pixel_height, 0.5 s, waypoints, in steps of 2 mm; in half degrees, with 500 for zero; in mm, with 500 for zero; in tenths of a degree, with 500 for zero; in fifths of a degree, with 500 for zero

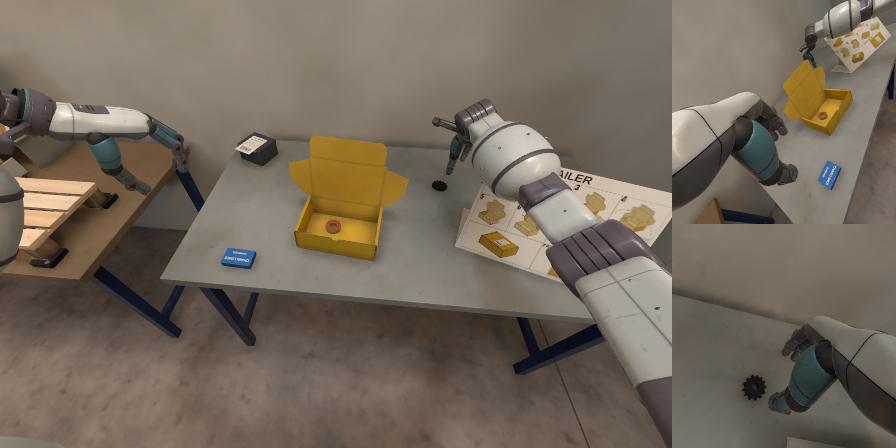R 422 573 785, 1 100 3, 57 -3 82, 76, tips 21 10 153, 30 106 155, 5 106 155. L -348 336 420, 10 99 10, -68 14 -72, 58, tips 21 -18 153, 30 -97 155, 5 -97 154. Base. Head 3 49. Camera 1497, 0 76 65, 100 0 0

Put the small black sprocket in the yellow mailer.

R440181412500500500500t500500500i500499500m500499500 L160173580t500500500i500500500m500501500 B500500500
